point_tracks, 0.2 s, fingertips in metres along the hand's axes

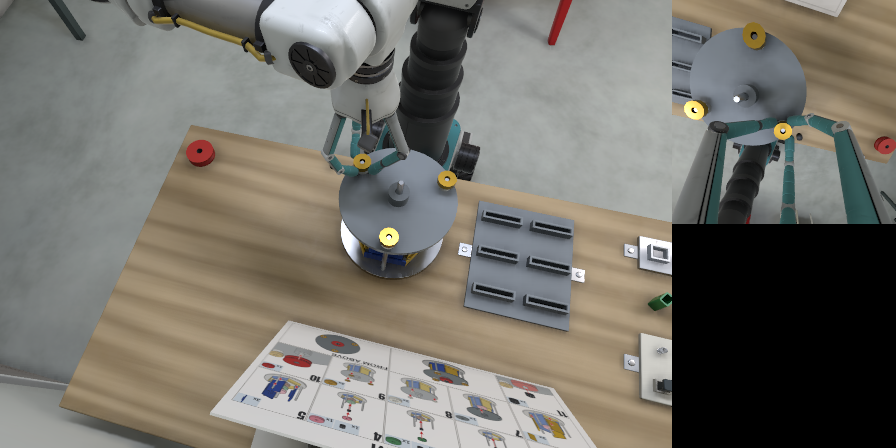R 39 -93 688, 2 42 91, -87 -44 23, 23, tips 0 -18 199, 15 3 199, -11 17 199. Camera 738, -3 -41 -91
0: (362.9, 111.9, 0.579)
1: (372.8, 168.2, 0.683)
2: (348.1, 156.6, 0.693)
3 thumb: (0.000, -0.018, 0.199)
4 index: (0.015, 0.003, 0.199)
5 middle: (-0.011, 0.017, 0.199)

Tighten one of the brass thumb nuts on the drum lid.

0: (363.1, 107.5, 0.572)
1: (374.6, 163.5, 0.677)
2: (346.9, 155.0, 0.685)
3 thumb: (0.000, -0.019, 0.199)
4 index: (0.015, 0.004, 0.199)
5 middle: (-0.012, 0.016, 0.199)
